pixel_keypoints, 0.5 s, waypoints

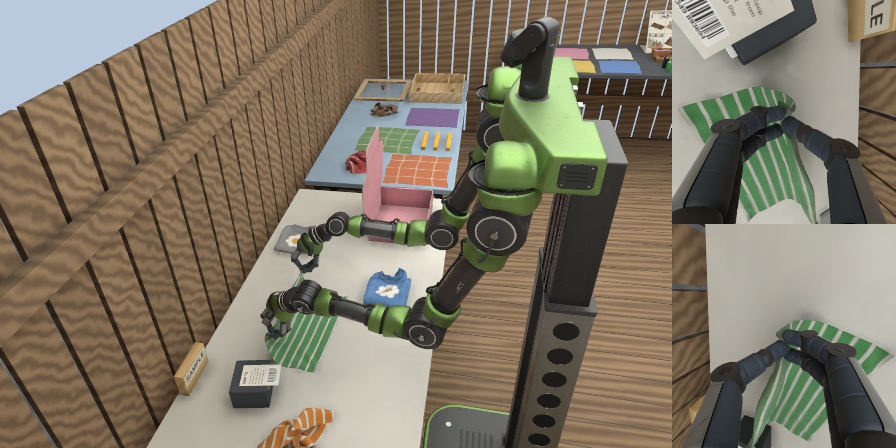R -119 156 1870, -27 75 61, 96 15 24, 0, tips 0 -4 141, 12 6 144, -12 6 145. L -196 332 1623, -27 74 61, -79 -54 30, 0, tips 0 6 142, 12 -6 144, -12 -7 144. Base. Camera 1299, -7 -82 -56

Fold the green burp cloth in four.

R472530504461566504467567504t500513493i500486493m500487493 L438623507t500484491i500513494m500513494 B500500500
